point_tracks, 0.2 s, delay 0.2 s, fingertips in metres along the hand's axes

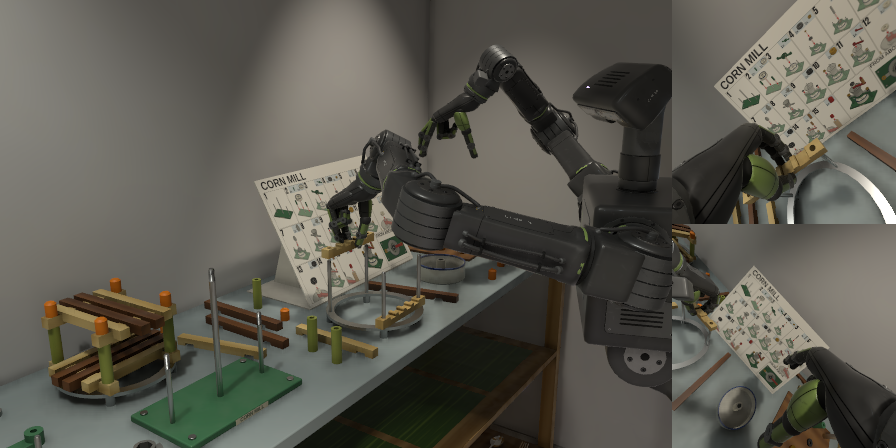R 256 -164 1513, 3 97 26, -92 -7 38, 96, tips 15 -12 123, 23 106 124, 6 106 125, -10 40 67, -21 39 60. L 34 33 1373, 1 97 24, 78 14 -61, 14, tips 15 -32 125, 23 -61 125, 6 -61 125, -10 -43 56, -22 -41 51. Base. Camera 545, -2 -97 -26
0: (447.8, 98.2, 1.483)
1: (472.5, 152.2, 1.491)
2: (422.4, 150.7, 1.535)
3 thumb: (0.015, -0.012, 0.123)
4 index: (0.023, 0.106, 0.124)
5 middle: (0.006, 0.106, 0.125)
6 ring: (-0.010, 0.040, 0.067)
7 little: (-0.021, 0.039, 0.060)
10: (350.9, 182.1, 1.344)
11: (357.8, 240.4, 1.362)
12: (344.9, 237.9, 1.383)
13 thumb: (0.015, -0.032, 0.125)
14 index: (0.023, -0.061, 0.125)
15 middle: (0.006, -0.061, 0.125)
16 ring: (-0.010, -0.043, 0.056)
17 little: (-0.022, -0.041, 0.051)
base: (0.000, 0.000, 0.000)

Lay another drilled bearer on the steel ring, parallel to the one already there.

0: (447.7, 98.3, 1.482)
1: (472.4, 152.3, 1.491)
2: (422.3, 150.7, 1.535)
10: (349.9, 187.5, 1.347)
11: (354.2, 245.1, 1.369)
12: (346.6, 243.5, 1.381)
13 thumb: (0.016, -0.043, 0.122)
14 index: (0.023, -0.057, 0.124)
15 middle: (0.006, -0.055, 0.123)
16 ring: (-0.010, -0.042, 0.056)
17 little: (-0.021, -0.041, 0.052)
